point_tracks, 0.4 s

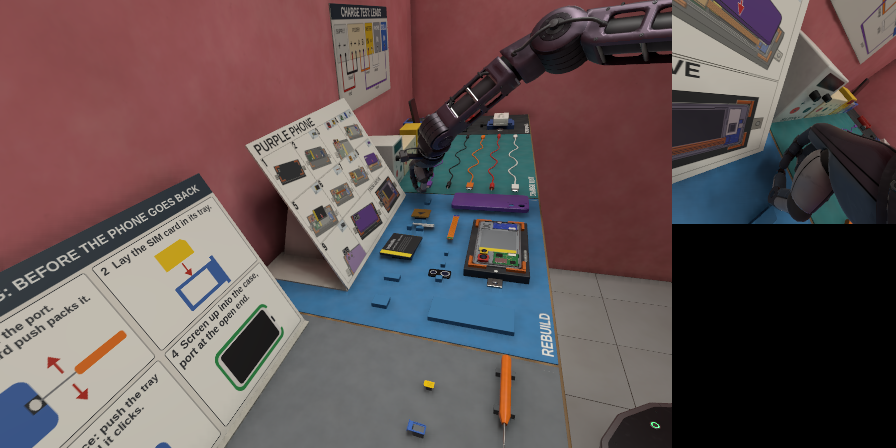R 218 -87 959, 12 88 45, -14 -43 89, 2, tips 15 26 90, 16 46 92, 5 37 55, -8 34 49, -18 34 44. Base. Camera 1201, -12 -89 -45
0: (416.8, 145.3, 0.905)
1: (419.3, 191.5, 0.949)
2: (416.4, 188.5, 0.968)
3: (0.015, 0.026, 0.090)
4: (0.016, 0.046, 0.092)
5: (0.005, 0.037, 0.055)
6: (-0.008, 0.034, 0.049)
7: (-0.018, 0.034, 0.044)
base: (0.000, 0.000, 0.000)

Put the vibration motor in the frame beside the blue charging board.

0: (425.3, 143.6, 0.868)
1: (428.0, 191.5, 0.913)
2: (423.7, 189.0, 0.930)
3: (0.015, 0.031, 0.088)
4: (0.017, 0.042, 0.090)
5: (0.005, 0.038, 0.054)
6: (-0.009, 0.036, 0.048)
